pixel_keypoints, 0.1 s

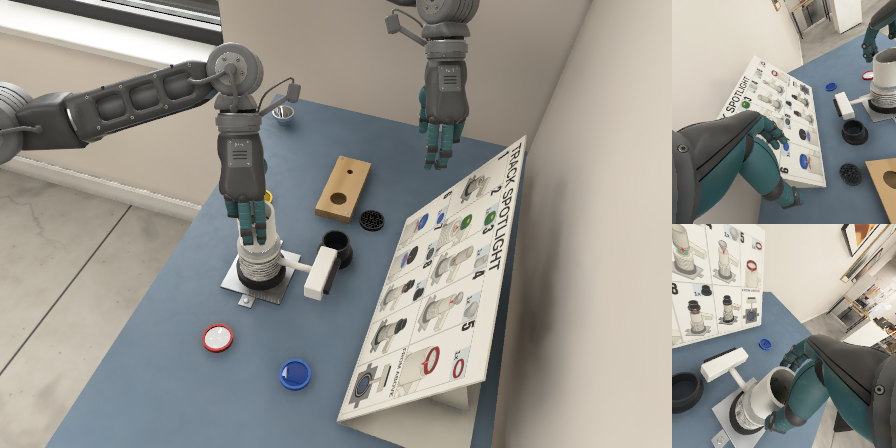R -126 -11 839, -4 65 76, 7 76 -65, 71, tips 14 3 124, 25 89 126, 6 88 126, -10 42 59. L 154 -134 893, -5 62 78, -9 -78 62, 71, tips 15 -4 125, 23 -90 126, 6 -90 126, -10 -40 66. Base. Camera 788, 4 -65 -76

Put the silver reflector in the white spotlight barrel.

R413403499418454501420522498t500500500i499502500m500503500r500499506 L605291500585353498596406502t500499500i500500500m500500500r500500500 B500500500
